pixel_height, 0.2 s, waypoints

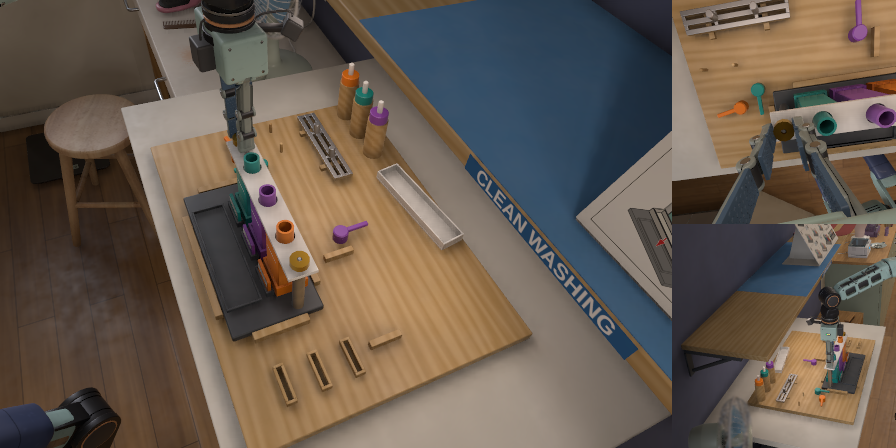R -107 512 582, 0 100 0, 52 0 -86, 25. Base. Camera 671, 6 78 62, 100 -8 0

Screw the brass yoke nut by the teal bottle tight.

R239131159500556500491 B500500500
